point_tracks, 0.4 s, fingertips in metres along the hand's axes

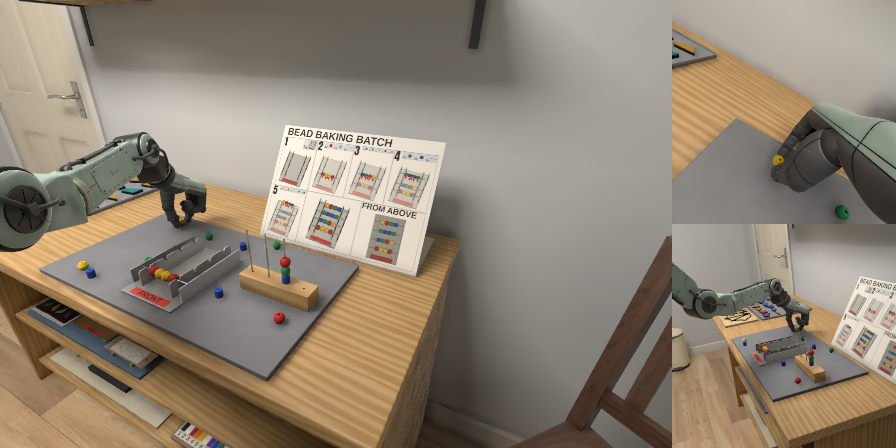R -414 -13 950, -16 84 51, 46 -39 80, 6, tips 20 37 149, 21 72 150, 8 53 87, -13 48 76. Base. Camera 1208, 1 -89 -45
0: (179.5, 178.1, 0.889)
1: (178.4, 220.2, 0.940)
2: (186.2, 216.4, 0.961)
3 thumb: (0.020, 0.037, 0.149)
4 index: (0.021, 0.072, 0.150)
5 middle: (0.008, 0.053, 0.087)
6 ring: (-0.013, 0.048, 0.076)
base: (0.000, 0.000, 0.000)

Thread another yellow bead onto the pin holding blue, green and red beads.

0: (181.4, 172.2, 0.870)
1: (181.2, 215.0, 0.923)
2: (187.2, 212.2, 0.939)
3 thumb: (0.020, 0.043, 0.147)
4 index: (0.022, 0.067, 0.149)
5 middle: (0.008, 0.053, 0.081)
6 ring: (-0.013, 0.049, 0.072)
